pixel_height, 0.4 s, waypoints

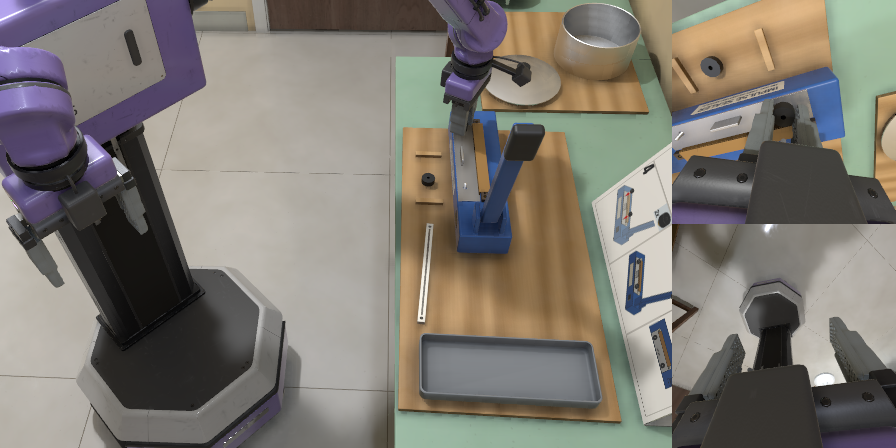R -280 586 449, 0 100 0, -74 0 -67, 94. L 209 867 935, 0 100 0, 52 0 86, 23. Base. Camera 957, -2 78 63, 100 3 0

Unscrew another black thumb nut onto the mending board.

R093244371 L464110119500507500477 B500500500
